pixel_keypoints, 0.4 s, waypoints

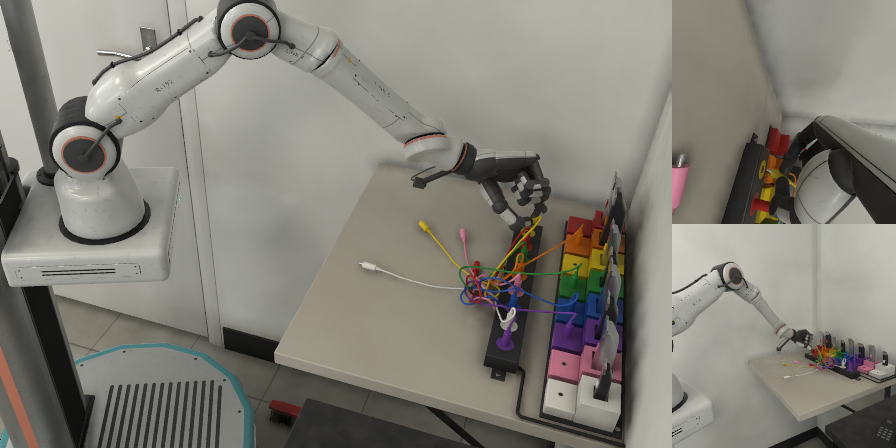R 407 -1 1424, 55 83 -10, 75 -44 49, 0, tips 26 52 154, 28 78 157, 9 64 89, -14 61 79, -31 60 72. Base. Camera 919, 2 -79 -61

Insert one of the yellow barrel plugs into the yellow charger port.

R664430503694507502702499504t503515493i501486492m500499500r500500500l501500500 B500500500
